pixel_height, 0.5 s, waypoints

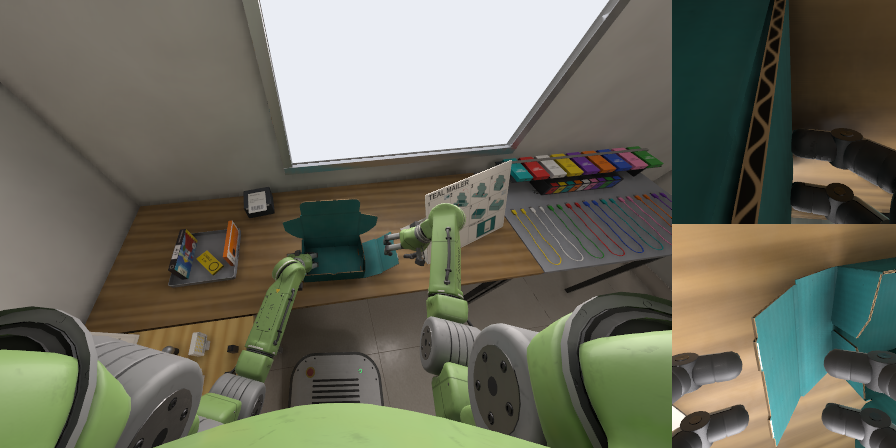R 213 709 380, -30 94 13, -95 -30 -1, 45, tips 19 -31 131, 18 31 131, -18 31 131, -18 -30 131. L -127 819 405, 4 80 59, -100 6 -1, 5, tips 18 10 128, 18 -11 129, -18 -11 129, -18 11 129. Base. Camera 835, 0 82 57, 100 0 0

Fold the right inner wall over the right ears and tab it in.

R405263044500501524501t500500501i500500500m500500500r500500500 L301258015500501500495t500499499i500506497m500506497r500494497 B500500500
